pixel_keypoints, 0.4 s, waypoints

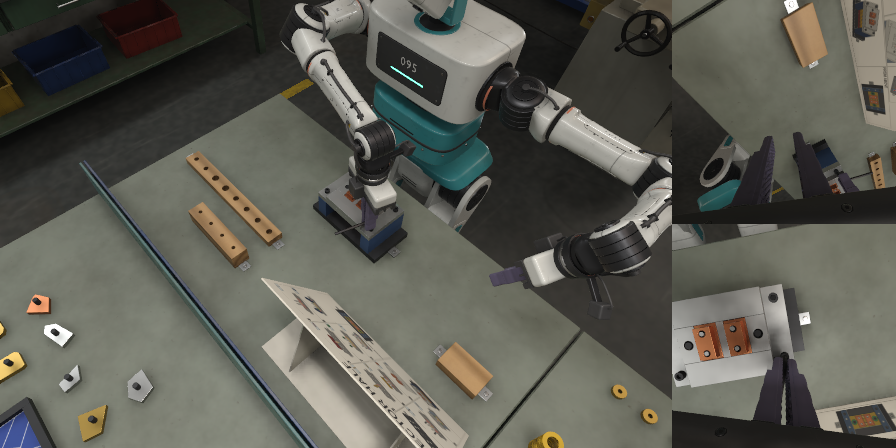R 75 -4 1053, 2 57 82, 40 75 -53, 6. L 323 101 881, -29 27 92, -90 24 -35, 26. Base. Camera 983, 1 -58 -82

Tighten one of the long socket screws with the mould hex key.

R534444501531490499533499502 L710559500 B500500500
